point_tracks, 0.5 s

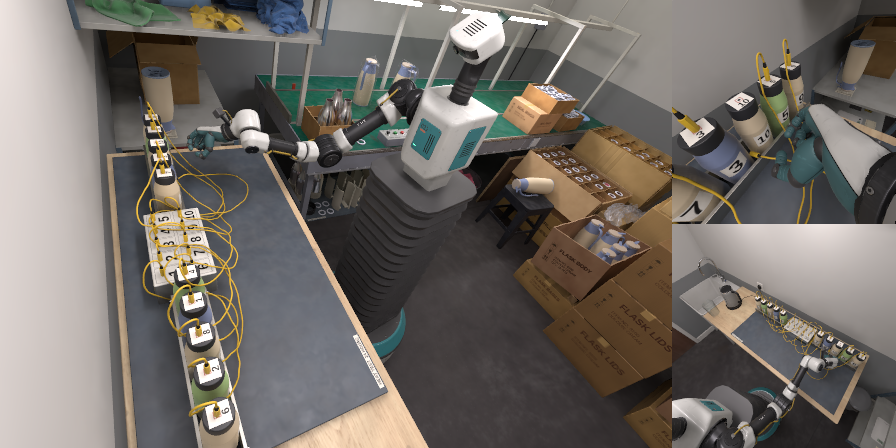R -480 -233 1141, -60 79 10, -71 -59 39, 12, tips 17 28 106, 17 66 108, 6 43 73, -10 40 64, -22 39 59. Base. Camera 870, 21 -70 -68
0: (212.1, 124.1, 1.129)
1: (194.4, 155.9, 1.135)
2: (189.2, 151.1, 1.147)
3: (0.017, 0.028, 0.106)
4: (0.017, 0.066, 0.108)
5: (0.006, 0.043, 0.073)
6: (-0.010, 0.040, 0.064)
7: (-0.022, 0.039, 0.059)
base: (0.000, 0.000, 0.000)

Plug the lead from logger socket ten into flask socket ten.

0: (207.7, 136.3, 1.142)
1: (191.7, 168.3, 1.154)
2: (186.6, 163.3, 1.167)
5: (0.006, 0.043, 0.074)
6: (-0.010, 0.040, 0.066)
7: (-0.021, 0.039, 0.059)
